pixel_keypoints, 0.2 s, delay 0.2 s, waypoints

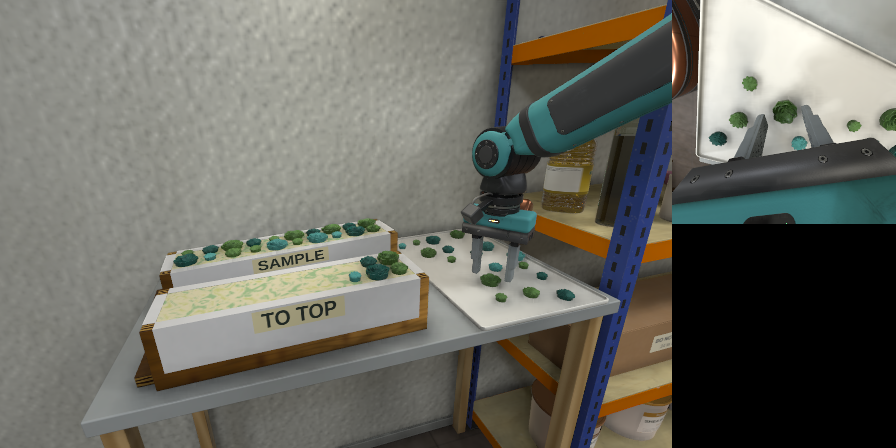R 300 88 625, 6 94 33, -74 -18 64, 48. Camera 334, -5 -94 -33

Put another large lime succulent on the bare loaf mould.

R660489508671584513638570503
